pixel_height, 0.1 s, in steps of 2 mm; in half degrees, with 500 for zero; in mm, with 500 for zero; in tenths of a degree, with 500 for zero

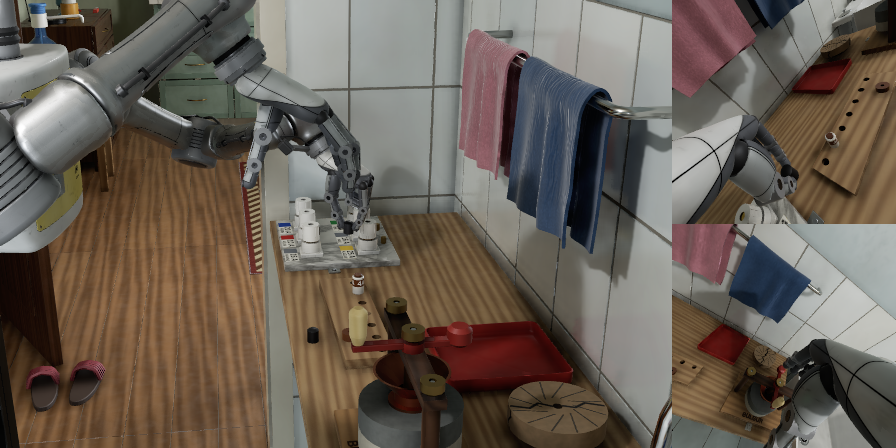R -47 323 1034, 0 100 0, 100 0 -4, 104, tips 9 -10 133, 25 112 135, 7 113 135, -11 113 131. L 26 592 1595, 0 100 -1, -94 0 34, 5, tips 16 -35 134, 18 -64 135, 7 -48 67, -11 -47 60. Base. Camera 1492, 0 35 94, 100 0 0

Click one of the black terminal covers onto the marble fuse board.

R298176584500500500500 L359214450501481500495t503478492i502520491m500500500r500501500 B500500500
